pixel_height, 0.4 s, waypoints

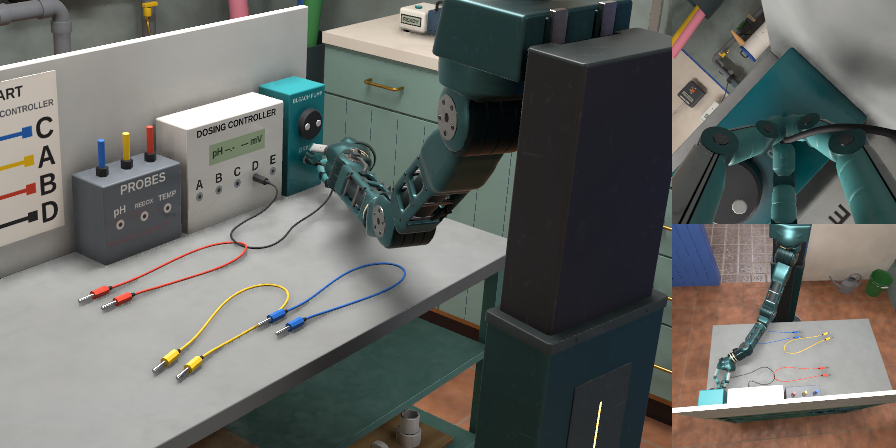R 5 779 2149, -44 36 82, -79 28 -55, 4, tips 0 -4 152, 5 3 152, -18 10 152. Base. Camera 849, 2 39 92, 100 -4 0

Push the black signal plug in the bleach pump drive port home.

R318164068500500500496t500513492i483490488m516491492 B500500500
